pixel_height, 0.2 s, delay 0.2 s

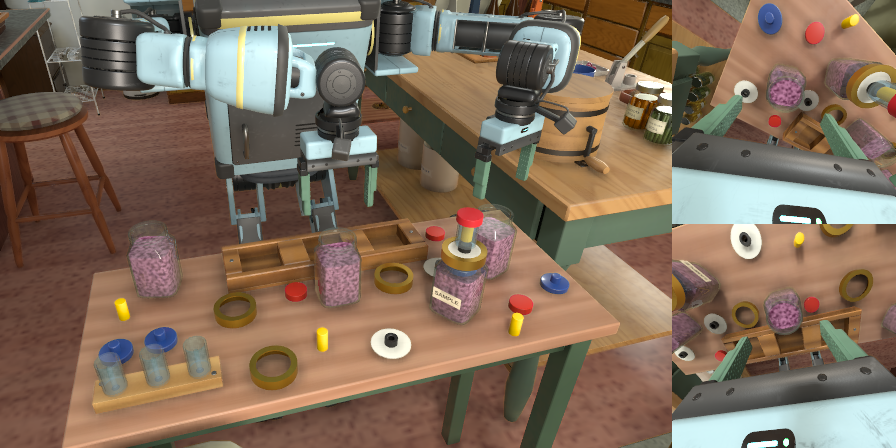R 4 429 736, 0 100 0, -96 0 -27, 96. L 299 436 822, 0 100 -1, -80 -1 -59, 110. Base. Camera 627, 0 54 84, 100 0 0

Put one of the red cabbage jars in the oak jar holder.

R337217165500499499500 L501181191 B500500500
